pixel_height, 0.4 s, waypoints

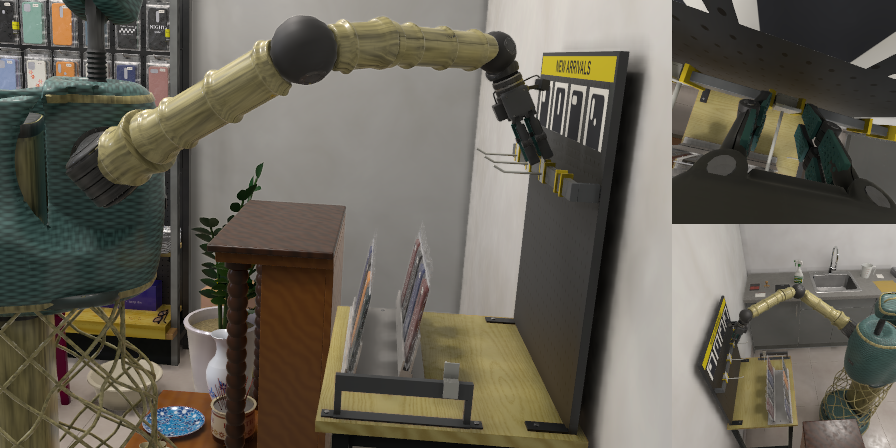R 443 185 1562, 47 88 -3, -6 0 -100, 43. Base. Camera 717, 1 23 97, 100 -5 0

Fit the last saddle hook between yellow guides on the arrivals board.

R524141554500508500500 B500500500
